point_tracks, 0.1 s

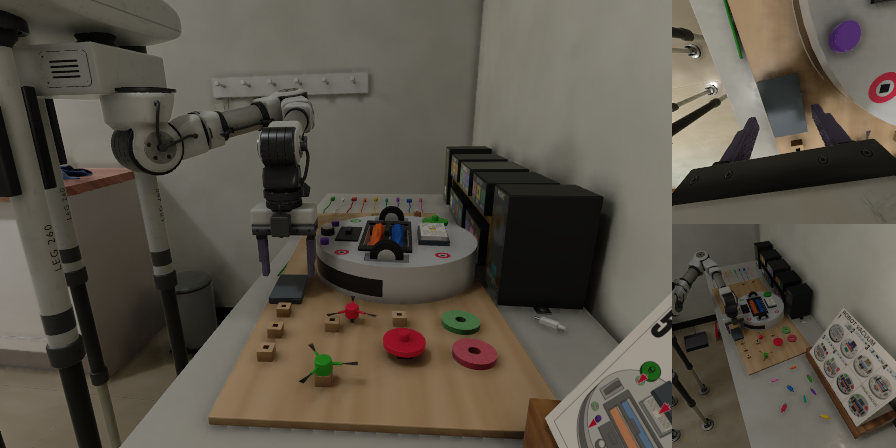R -88 83 702, 2 95 30, 100 0 -8, 74. Base. Camera 339, -2 -96 -29
0: (283.4, 205.3, 0.667)
1: (262.9, 267.5, 0.706)
2: (312.5, 268.1, 0.698)
base: (0.000, 0.000, 0.000)

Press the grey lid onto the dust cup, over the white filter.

0: (283.7, 206.1, 0.667)
1: (263.1, 268.3, 0.706)
2: (312.7, 268.9, 0.698)
